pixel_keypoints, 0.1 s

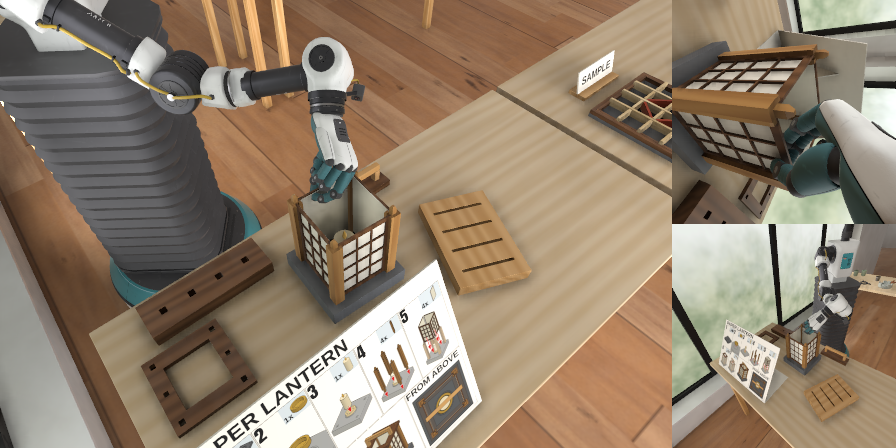R -34 -55 852, -49 77 40, 66 64 -40, 0, tips 17 41 123, 21 57 124, 5 55 121, -10 41 66, -21 39 59. Base. Camera 833, -3 -61 -79

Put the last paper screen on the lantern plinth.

R514369501477448501484458501t501500500i500499500m500499500r500500499l500500500
